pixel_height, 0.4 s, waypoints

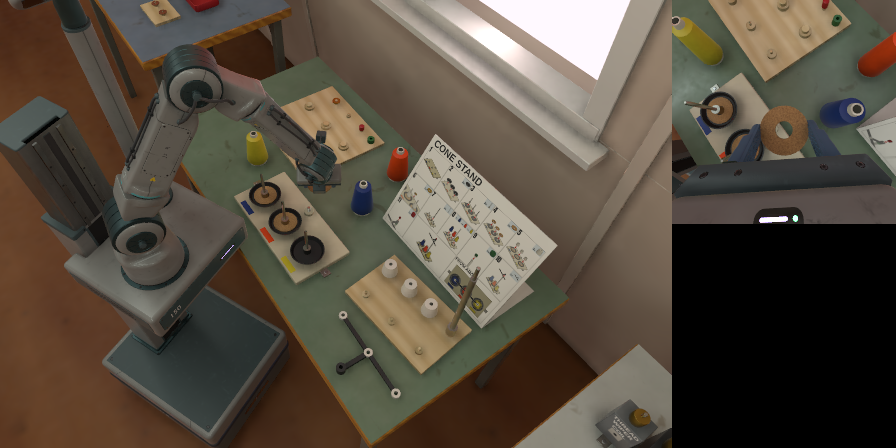R -46 1082 898, -2 89 46, 100 0 3, 65. Base. Camera 1236, 0 82 58, 100 0 0

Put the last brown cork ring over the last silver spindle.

R307213173500500500494 B500500500
